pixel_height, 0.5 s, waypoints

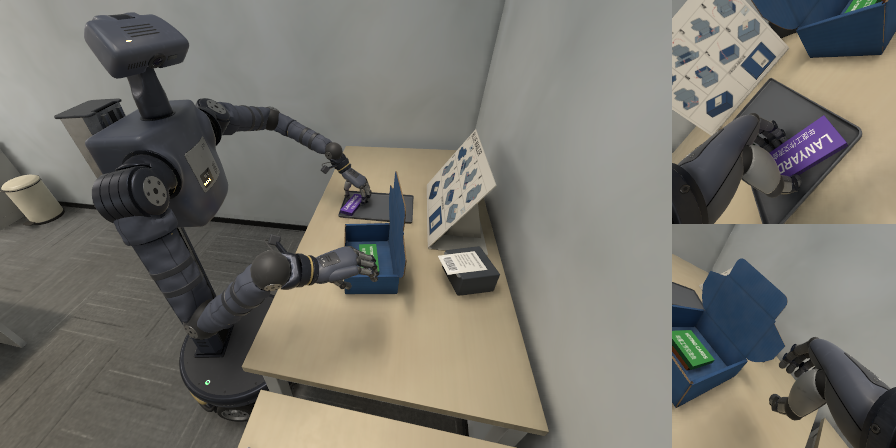R 18 527 469, 44 88 18, 81 -47 35, 42, tips 14 18 124, 21 75 125, 4 75 125, -13 75 122, -27 77 109. L 44 702 1046, 0 100 0, -87 0 49, 50, tips 15 -11 124, 21 -76 126, 4 -78 126, -13 -75 122, -27 -76 109. Base. Camera 721, -4 62 79, 100 6 0

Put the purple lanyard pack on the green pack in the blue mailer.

R356276194500500500499t500500500i499501500m500500500 L355196036500500500482t500484498i499506499m500506499r500500500l500503500 B500500500
